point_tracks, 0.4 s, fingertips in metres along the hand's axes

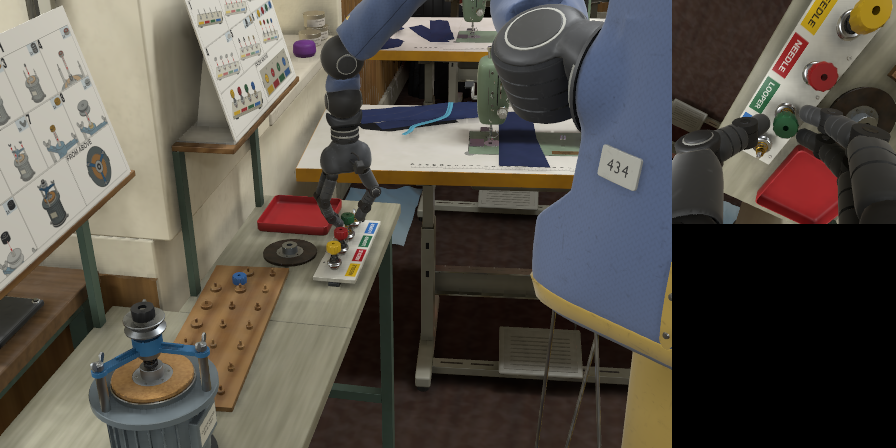R 27 -20 1987, 4 90 44, -95 17 -26, 31, tips 0 -28 177, 15 26 178, -15 26 178. Base. Camera 936, -4 -90 -44
0: (345.2, 163.2, 1.934)
1: (358.3, 211.8, 1.993)
2: (336.1, 215.8, 1.980)
3 thumb: (0.000, -0.028, 0.177)
4 index: (0.015, 0.026, 0.178)
5 middle: (-0.015, 0.026, 0.178)
base: (0.000, 0.000, 0.000)

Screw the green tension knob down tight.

0: (344.4, 162.8, 1.934)
1: (351.6, 208.4, 2.009)
2: (341.3, 218.3, 1.966)
3 thumb: (0.000, -0.029, 0.177)
4 index: (0.015, 0.027, 0.178)
5 middle: (-0.015, 0.027, 0.178)
